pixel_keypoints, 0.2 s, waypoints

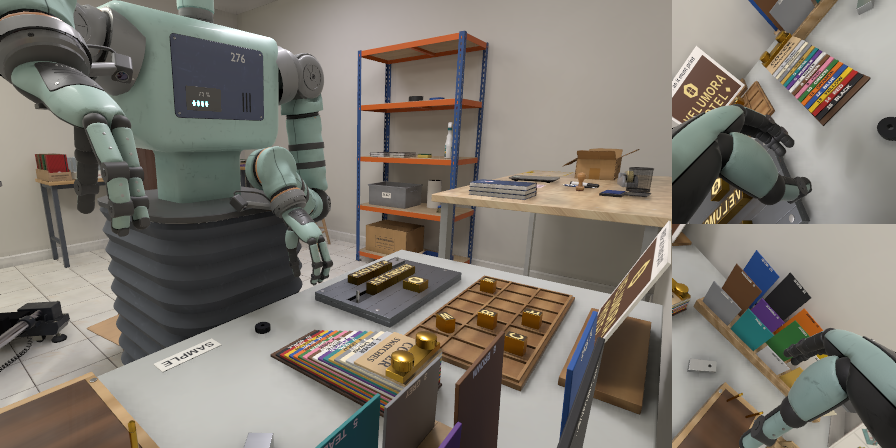R -182 -12 302, 1 98 22, 76 14 -63, 81, tips 13 -10 103, 18 89 104, 3 90 105. L -51 87 661, 1 97 23, -76 -14 64, 35, tips 13 -16 104, 20 -63 105, 5 -63 106. Base. Camera 303, 0 -98 -22

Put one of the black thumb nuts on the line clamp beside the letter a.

R249234500t500500500i500500500m500500500 L445477448435577453459590445t501501500i500500500m500500500
